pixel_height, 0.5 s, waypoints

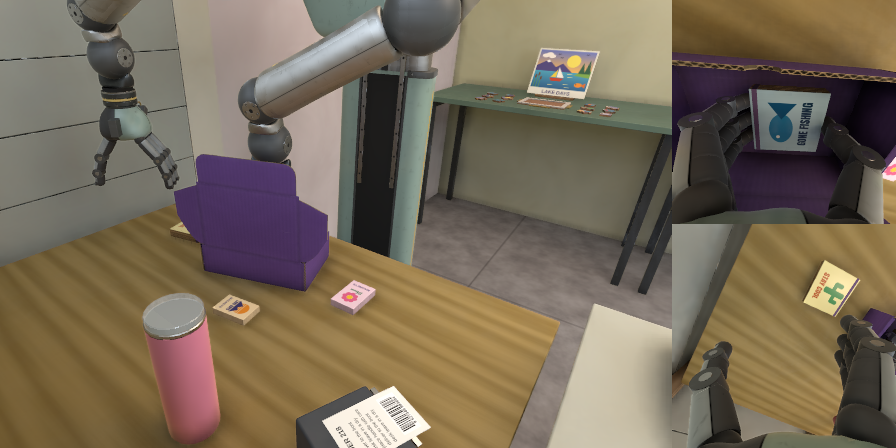R -405 316 822, 0 100 1, 100 0 8, 125, tips 0 -73 145, 23 71 147, 0 71 147, -23 71 147. L -113 444 733, 0 100 1, 95 1 -30, 75, tips 0 51 145, 23 -43 147, 0 -42 147, -23 -42 146. Base. Camera 464, 1 45 89, 100 -2 0

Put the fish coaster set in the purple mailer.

R136177149500450500467t500515499i500481499m500481499r500481499 L275253024500500500509t500506500i500494500m500494500r500494500 B500500500
